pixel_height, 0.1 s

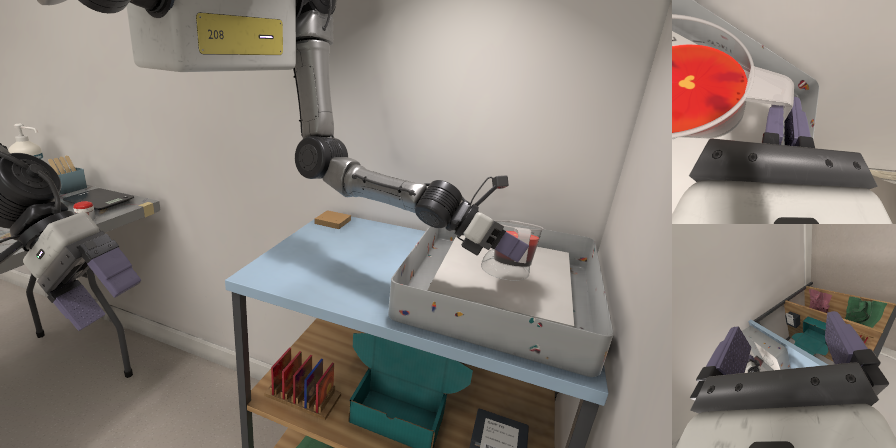R -287 310 478, 63 73 -26, -68 68 28, 94. L 361 354 758, 85 39 -36, -25 -31 -92, 7. Base. Camera 518, 1 38 93, 100 -3 0

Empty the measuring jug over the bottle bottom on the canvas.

R103298209 L517249166501500499494 B500500500
